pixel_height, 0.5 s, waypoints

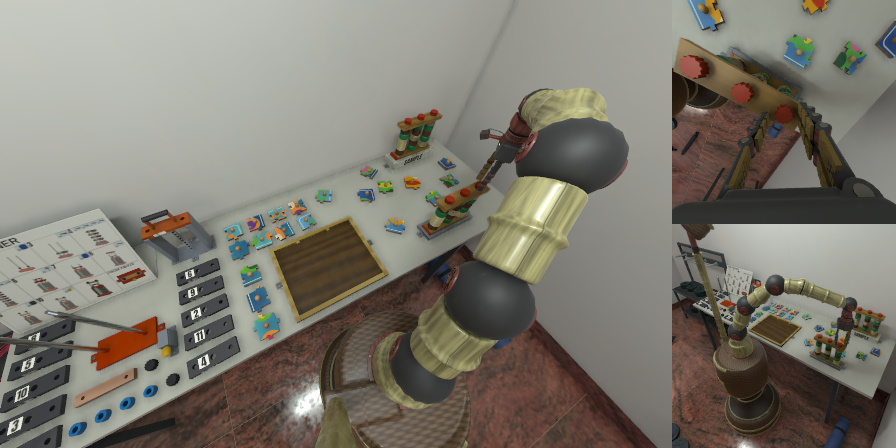R 543 600 590, 1 100 -1, 51 0 86, 47. Base. Head -9 56. Camera 824, 0 83 56, 100 0 0

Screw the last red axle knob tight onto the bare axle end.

R506164321500500500500 B500500500
